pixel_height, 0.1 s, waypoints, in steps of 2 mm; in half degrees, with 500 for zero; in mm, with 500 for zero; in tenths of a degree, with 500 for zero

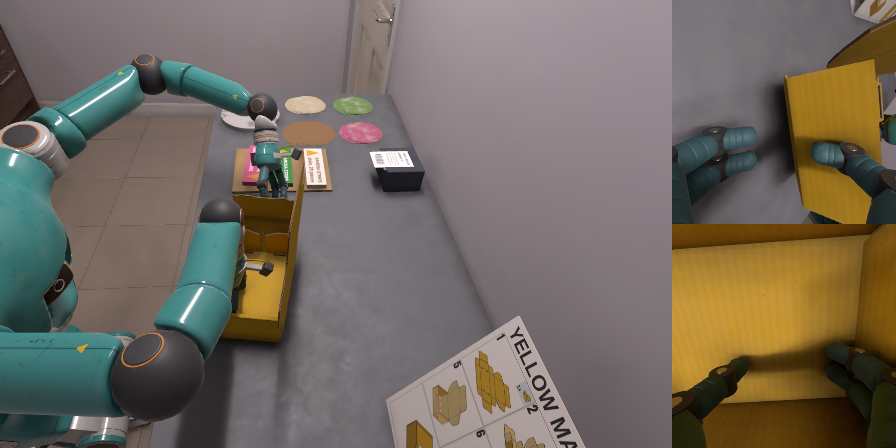R -154 719 497, 2 100 0, -7 0 -100, 73, tips 0 -43 145, 12 47 146, -12 48 146. L -101 657 730, 16 72 -67, -23 -64 -74, 44, tips 0 31 129, 12 -30 130, -12 -30 130. Base. Camera 1537, 5 69 72, 100 -8 0

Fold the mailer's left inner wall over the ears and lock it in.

R236303403501500501499t500497500i500497501m500497501 L270216445505499500499i500500500m500499500 B500500500
